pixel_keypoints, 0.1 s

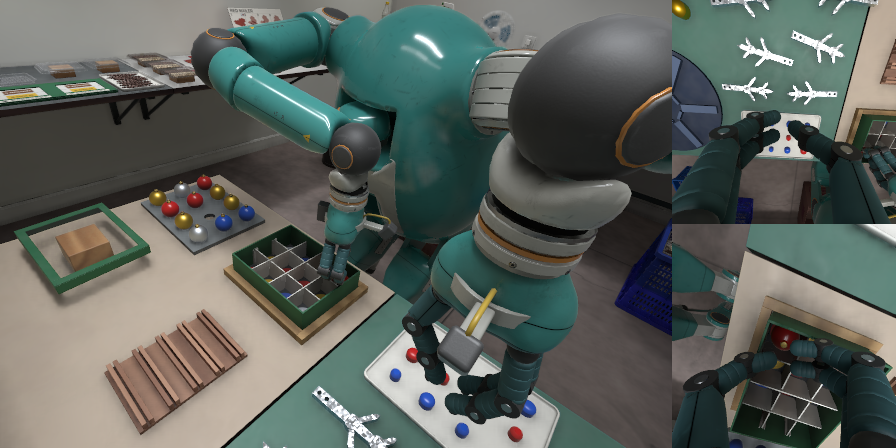R 4 82 622, -9 79 60, -31 55 -78, 12, tips 0 -16 130, 12 14 131, -12 14 131. L 99 134 297, -10 81 58, -74 -45 51, 7, tips 0 13 146, 12 -12 147, -12 -12 146. Base. Camera 478, 10 -81 -58

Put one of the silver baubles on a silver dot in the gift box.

R509481493505552497498573490t500500500i500501500m500500500 L665580500601717496626743504t500500500i500500500m500500500 B500500500
